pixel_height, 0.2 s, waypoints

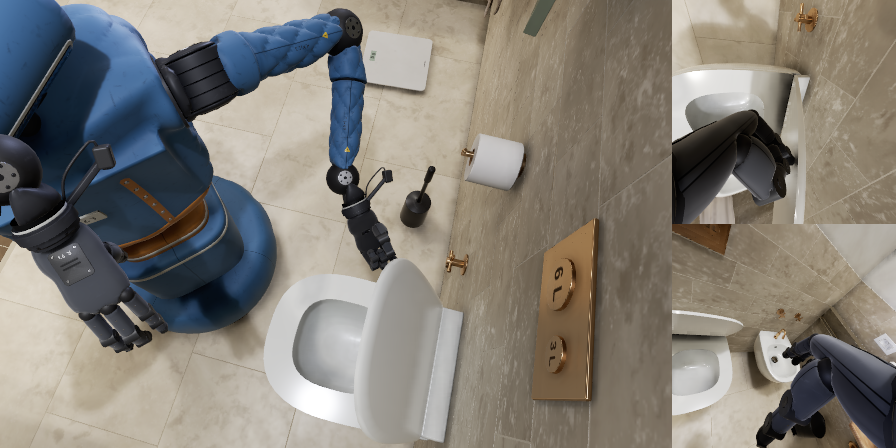R -275 578 130, 0 100 0, 50 0 -86, 96, tips 17 -13 122, 29 106 123, 6 107 125, -18 107 121. L 122 905 260, 46 -17 -87, -8 -99 15, 0, tips 23 -43 81, 23 -46 124, 6 -44 75, -13 -40 67. Camera 1168, -1 93 37, 100 1 0

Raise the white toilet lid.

R134292590500500500500 L416269283503485502500t500499500i500501500m500500500r500500500
